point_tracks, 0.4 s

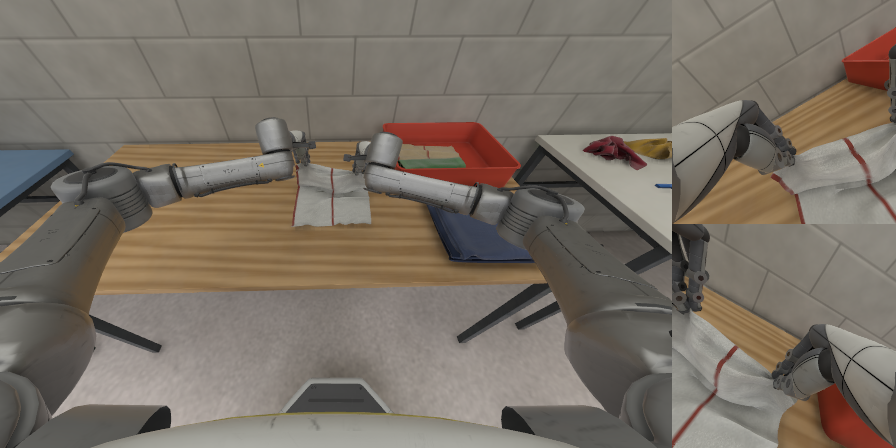R 75 -189 783, -14 44 89, 0 -89 45, 0, tips 17 43 134, 26 53 135, 6 53 135, -11 51 131. L -107 -220 775, 14 44 89, 0 90 -45, 0, tips 17 -42 135, 25 -52 135, 9 -53 135, -11 -51 132. Base. Head 0 49. Camera 567, 0 -66 -75
0: (365.4, 142.8, 0.677)
1: (356.5, 171.1, 0.779)
2: (356.3, 166.6, 0.788)
3: (0.017, 0.043, 0.134)
4: (0.026, 0.053, 0.135)
5: (0.006, 0.053, 0.135)
6: (-0.011, 0.051, 0.131)
10: (293.6, 131.4, 0.669)
11: (304.0, 161.5, 0.771)
12: (304.4, 157.1, 0.780)
13: (0.017, -0.042, 0.135)
14: (0.025, -0.052, 0.135)
15: (0.009, -0.053, 0.135)
16: (-0.011, -0.051, 0.132)
base: (0.000, 0.000, 0.000)
head: (0.001, 0.848)

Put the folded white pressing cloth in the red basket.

0: (363.9, 145.9, 0.707)
1: (355.6, 173.1, 0.808)
2: (355.3, 168.7, 0.817)
3: (0.021, 0.076, 0.117)
4: (0.019, 0.033, 0.125)
5: (0.005, 0.044, 0.130)
10: (295.7, 135.2, 0.703)
11: (305.4, 163.8, 0.804)
12: (305.7, 159.6, 0.813)
13: (0.022, -0.080, 0.116)
14: (0.020, -0.033, 0.126)
15: (0.006, -0.043, 0.130)
16: (-0.011, -0.052, 0.132)
